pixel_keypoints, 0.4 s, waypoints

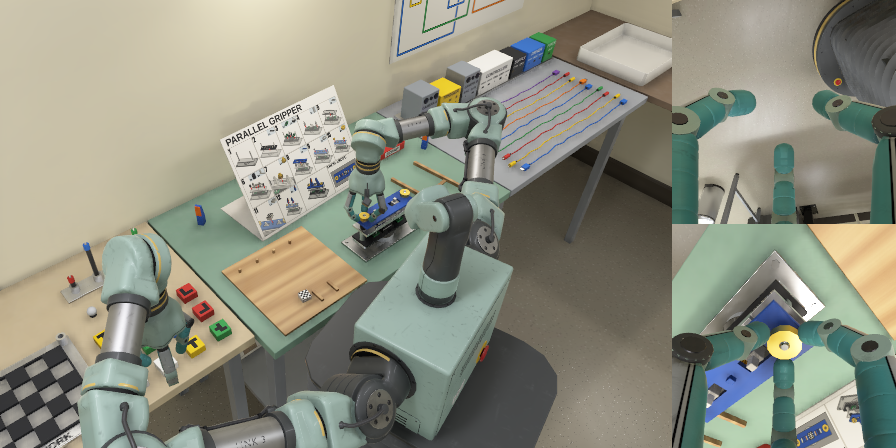R 74 -26 1520, -2 74 67, -84 -37 39, 27, tips 0 -21 146, 18 11 147, -19 11 146. L -284 229 971, -3 74 67, 55 -55 63, 50, tips 0 33 147, 29 -16 147, -29 -17 146. Base. Camera 1130, 3 -74 -67

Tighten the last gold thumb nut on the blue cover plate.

R530431502531490503524482501t500505499i493496497m506497498 L317635500346680502314727498t500500500i500500500m500500500 B500500500
